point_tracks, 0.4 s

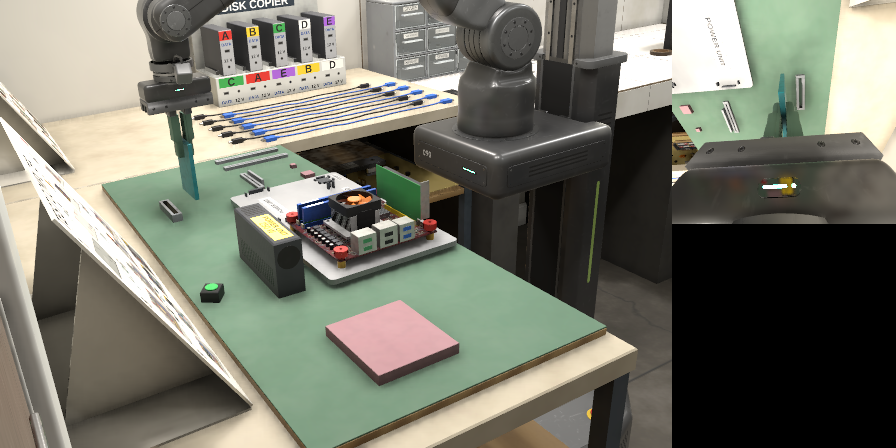R -260 -129 1191, 6 91 41, -87 25 -43, 6. Base. Camera 483, -6 -91 -41
0: (172.5, 78.1, 1.142)
1: (190.5, 146.4, 1.196)
2: (175.9, 149.4, 1.185)
base: (0.000, 0.000, 0.000)

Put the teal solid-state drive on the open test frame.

0: (233.0, 68.7, 1.142)
1: (246.8, 137.6, 1.196)
2: (235.9, 139.9, 1.187)
